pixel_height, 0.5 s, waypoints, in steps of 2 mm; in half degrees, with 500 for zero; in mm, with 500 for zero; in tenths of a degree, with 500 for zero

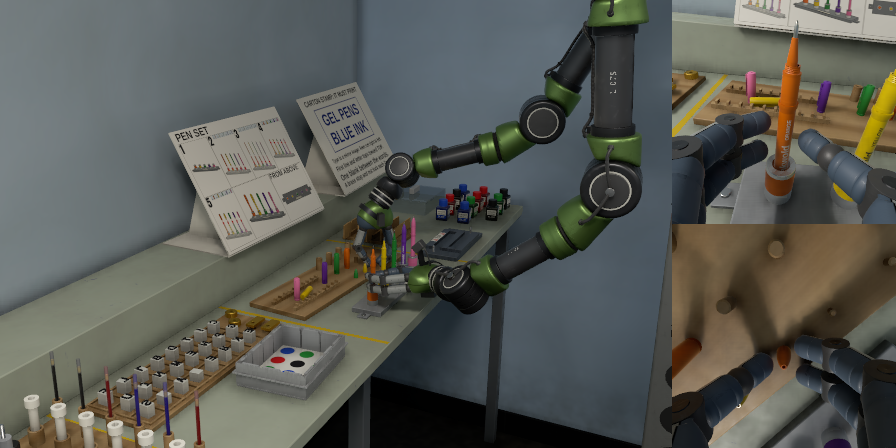R 93 666 1814, 0 100 0, 95 0 33, 15, tips 0 -16 146, 12 16 147, -12 15 147. L 84 620 1579, -88 17 44, 45 0 89, 20, tips 0 19 146, 12 -18 147, -12 -18 146. Base. Camera 1545, 0 30 95, 100 0 0

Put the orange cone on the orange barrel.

R374259440500500500485t500509500i500490500m500489500 L375277462500500500480t500491499i500509500m500509500 B500500500
